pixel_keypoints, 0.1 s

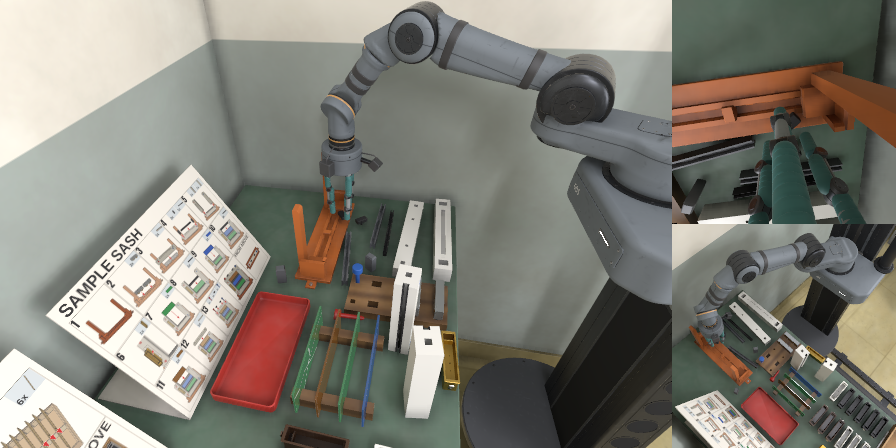R 19 -41 1077, 3 77 64, -39 -59 71, 41. Base. Camera 1468, -3 -77 -64

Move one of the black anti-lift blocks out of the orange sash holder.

R505429511510493510502474510 B500500500
